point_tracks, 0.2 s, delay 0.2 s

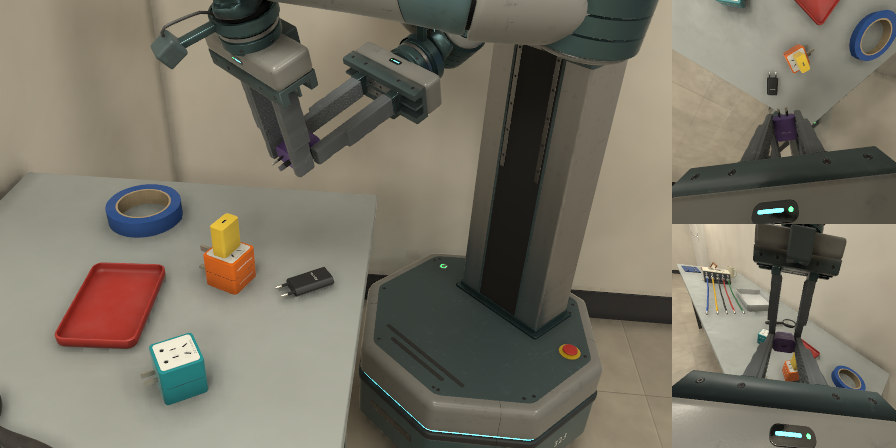R -33 -99 826, -73 59 -34, -66 -49 57, 39. L -55 -83 814, 18 64 74, -65 -49 58, 39. Camera 588, 0 -83 -56
0: (379.0, 88.9, 0.866)
1: (323.8, 151.6, 0.809)
2: (292.7, 131.0, 0.843)
10: (262.6, 71.7, 0.725)
11: (274.1, 143.0, 0.831)
12: (304.3, 164.3, 0.797)

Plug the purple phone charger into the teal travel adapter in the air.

0: (379.7, 89.1, 0.866)
1: (321.6, 150.1, 0.812)
2: (295.9, 132.9, 0.840)
10: (262.3, 71.0, 0.726)
11: (268.7, 139.2, 0.838)
12: (309.5, 167.9, 0.791)
